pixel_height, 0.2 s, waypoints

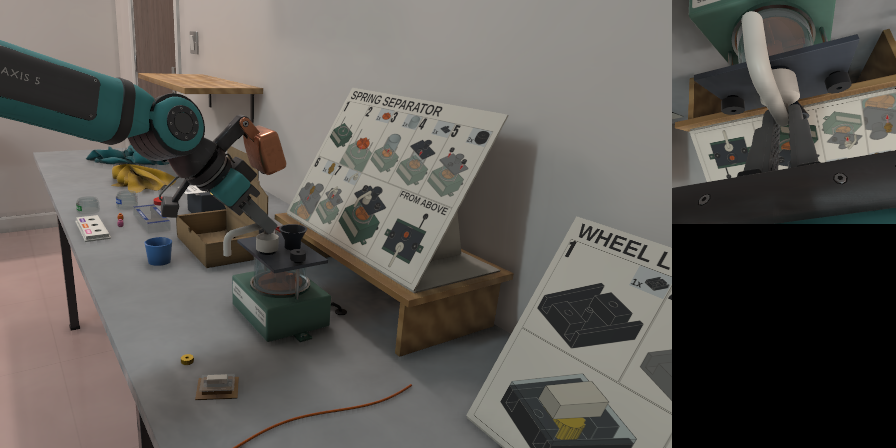R -100 287 833, 59 72 36, -53 0 85, 11. Camera 463, 2 32 95, 100 -5 0

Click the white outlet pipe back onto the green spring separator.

R266228167500500500490
